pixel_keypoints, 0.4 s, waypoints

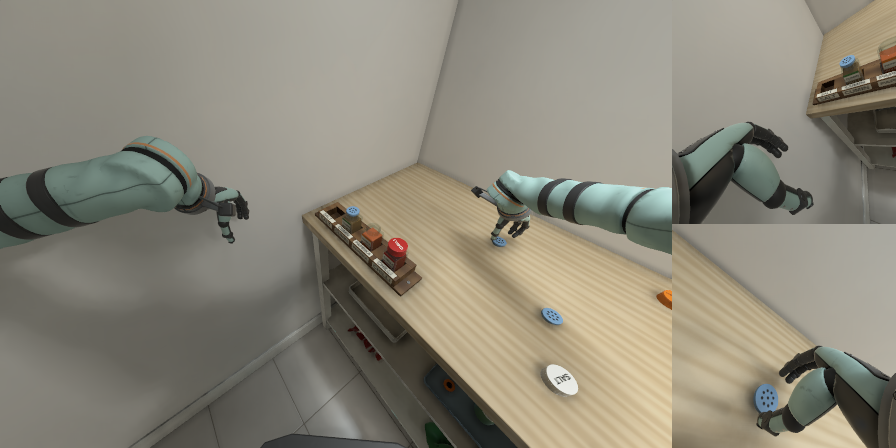R 477 30 637, 1 74 68, 96 -19 19, 51, tips 13 8 104, 18 71 106, 4 71 105. L -205 4 467, 1 73 68, -6 68 -73, 57, tips 13 -5 105, 18 -74 106, 3 -74 105. Base. Camera 495, -1 -73 -68

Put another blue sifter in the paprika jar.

R684474526653525525669519521t500507500i500494500m500493500 L380426500395519505408485496t500500500i500500500m500499500 B500500500
